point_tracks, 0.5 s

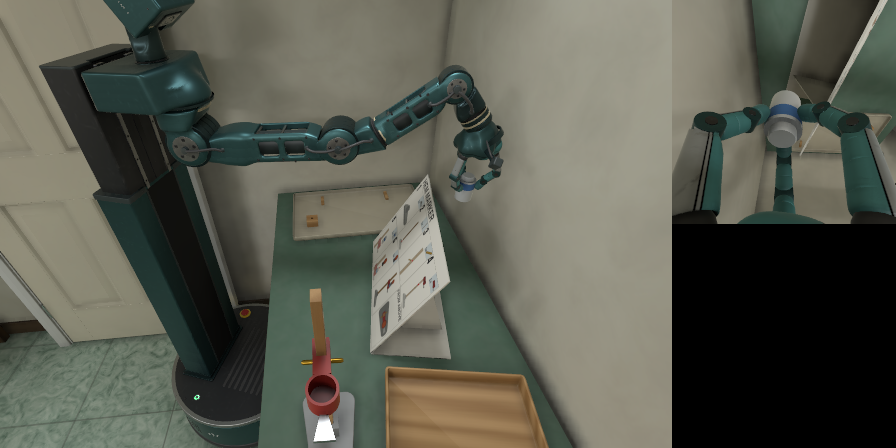R 315 -102 876, 5 69 72, -92 -25 31, 34, tips 0 -25 152, 22 13 152, -22 13 152. Base. Camera 1517, -4 -79 -61
0: (477.5, 137.7, 0.789)
1: (477.6, 183.1, 0.867)
2: (454.4, 178.2, 0.884)
3: (0.000, -0.025, 0.152)
4: (0.022, 0.013, 0.152)
5: (-0.022, 0.013, 0.152)
base: (0.000, 0.000, 0.000)

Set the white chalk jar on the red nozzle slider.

0: (484.3, 155.5, 0.682)
1: (481.2, 206.2, 0.758)
2: (462.5, 200.0, 0.776)
3: (0.000, -0.011, 0.146)
4: (0.004, 0.002, 0.143)
5: (-0.004, 0.003, 0.143)
